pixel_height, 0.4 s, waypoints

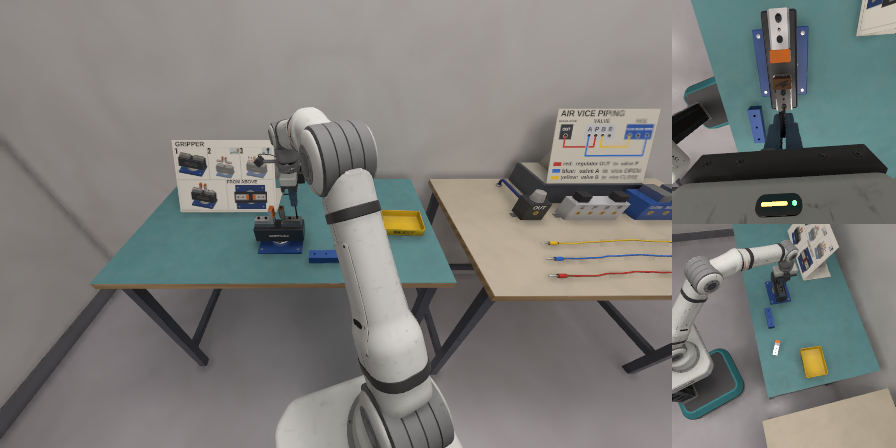R -140 479 656, 1 100 0, -3 0 100, 4. Base. Head -17 41. Camera 669, 0 66 75, 100 0 0

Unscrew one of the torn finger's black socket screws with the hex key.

R293202184500555500496 B500500500 E500500
